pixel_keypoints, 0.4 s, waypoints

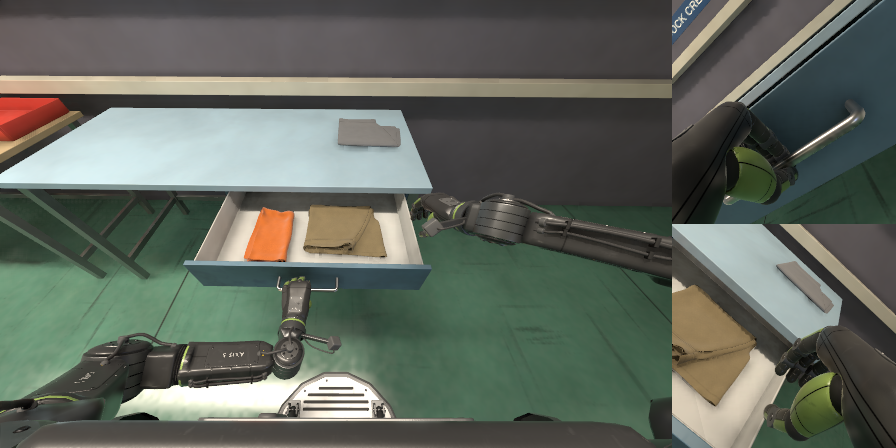R 216 2 580, -8 48 87, -18 -87 46, 33, tips 15 23 124, 21 71 125, 4 71 125, -13 71 121, -28 73 109. L -88 196 684, 0 6 100, -1 100 -6, 0, tips 15 -39 123, 17 -49 124, 5 -46 123, -13 -49 121, -27 -55 109. Base. Head 0 49. Camera 1378, 0 -66 -75

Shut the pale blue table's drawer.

R605459501586515497577485504t500500500i500501500m500501500r500499500l500500500 L470534663474536637474527637t504477490i502512495m500502499r501502499l501501500 B500500500 E500500
